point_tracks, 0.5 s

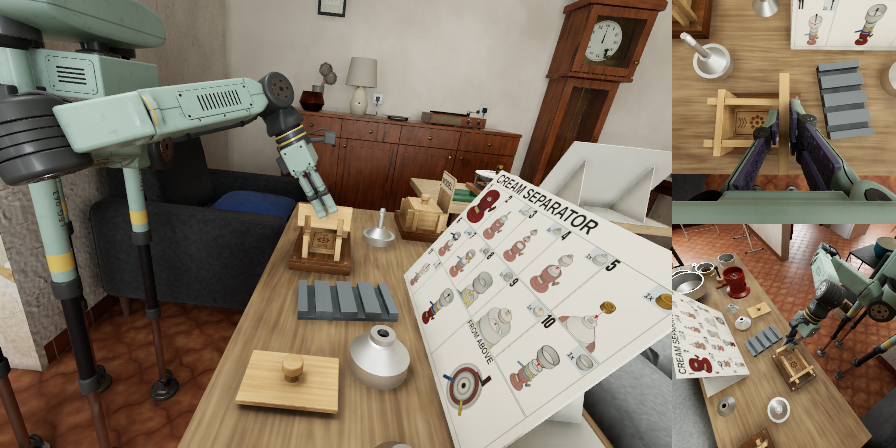R -22 -38 703, 42 85 32, -3 37 -93, 11. Base. Camera 368, 10 -93 -37
0: (299.4, 154.5, 0.664)
1: (325.1, 203.0, 0.717)
2: (324.2, 207.5, 0.688)
base: (0.000, 0.000, 0.000)

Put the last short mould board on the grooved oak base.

0: (298.7, 159.8, 0.668)
1: (324.4, 208.4, 0.715)
2: (323.8, 211.5, 0.696)
